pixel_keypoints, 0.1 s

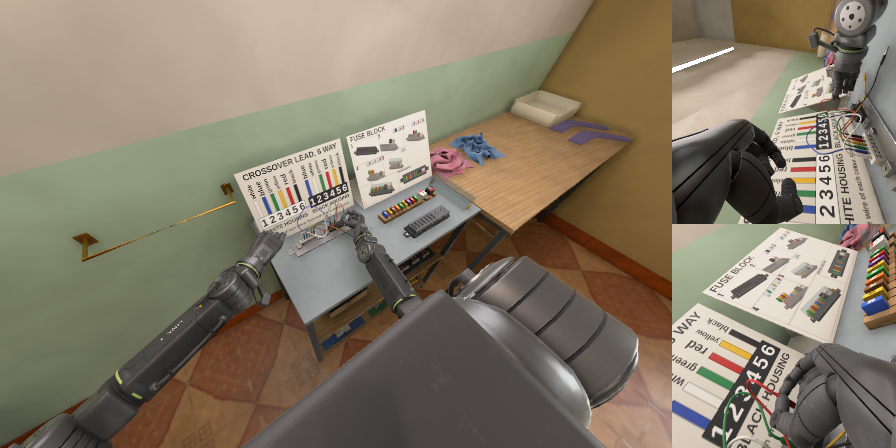R 25 -36 830, -81 -41 41, 58 -49 66, 0, tips 15 34 90, 16 46 92, 6 38 53, -9 36 48, -18 35 43. L -177 51 643, -17 -18 97, -66 75 2, 6, tips 15 -26 90, 15 -53 92, 5 -37 62, -8 -34 56, -18 -33 49. Base. Head -34 50. Camera 699, 0 -64 -77

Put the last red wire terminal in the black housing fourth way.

R524514517499486516503482514t504520486i505480483m500500500r500500500l500500500 L433545499434532500442519499t500500500i500500500m500500500r500500500l501500499 B500500500 E501500
